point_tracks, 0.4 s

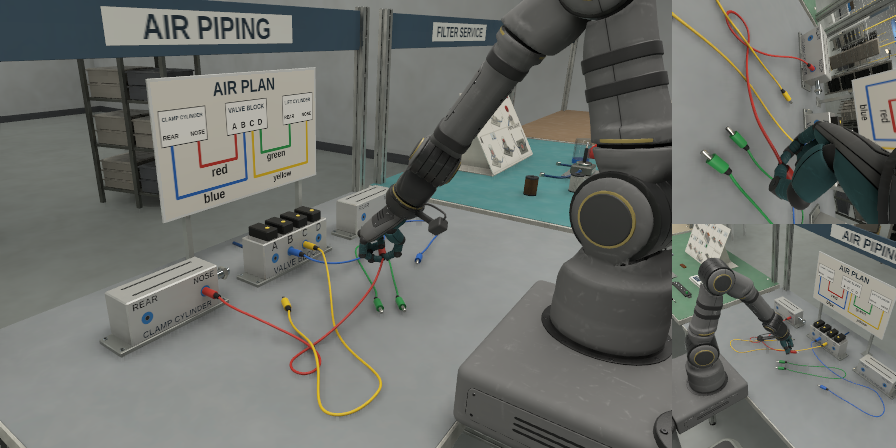R 83 64 896, 20 72 66, -98 15 14, 0, tips 14 30 90, 16 45 92, 5 38 53. Base. Camera 450, 1 -94 -35
0: (371.6, 209.2, 0.816)
1: (387.7, 258.5, 0.894)
2: (376.4, 260.1, 0.897)
3: (0.014, 0.030, 0.090)
4: (0.016, 0.045, 0.092)
5: (0.005, 0.038, 0.053)
base: (0.000, 0.000, 0.000)

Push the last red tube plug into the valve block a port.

0: (347.7, 201.4, 0.847)
1: (362.0, 245.2, 0.935)
2: (352.1, 249.3, 0.932)
3: (0.016, 0.040, 0.085)
4: (0.018, 0.036, 0.086)
